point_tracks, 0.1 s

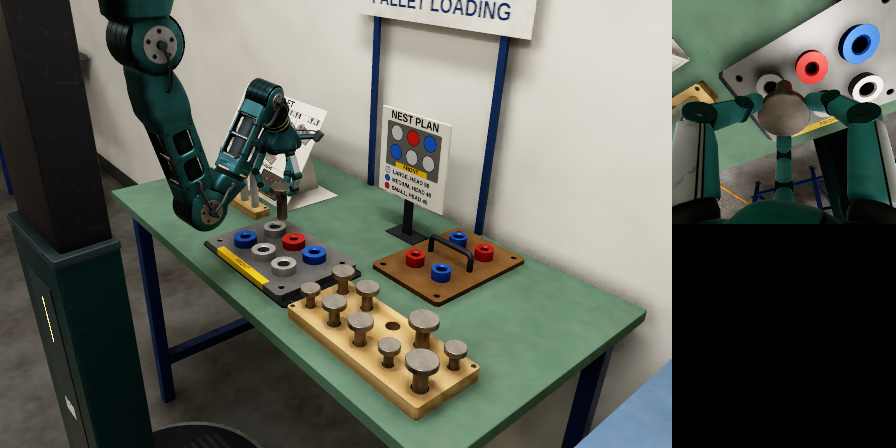R -130 -89 1371, -1 90 44, -31 42 -86, 49, tips 0 -33 151, 29 17 152, -28 16 151. Base. Camera 1511, 1 -90 -45
0: (278.6, 136.9, 1.318)
1: (285.7, 180.3, 1.400)
2: (274.5, 190.8, 1.341)
3: (0.000, -0.033, 0.151)
4: (0.029, 0.017, 0.152)
5: (-0.028, 0.016, 0.151)
base: (0.000, 0.000, 0.000)

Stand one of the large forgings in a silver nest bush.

0: (272.4, 139.5, 1.339)
1: (277.9, 183.0, 1.416)
2: (269.7, 191.3, 1.369)
3: (0.000, -0.012, 0.143)
4: (0.000, 0.000, 0.137)
5: (-0.001, 0.001, 0.137)
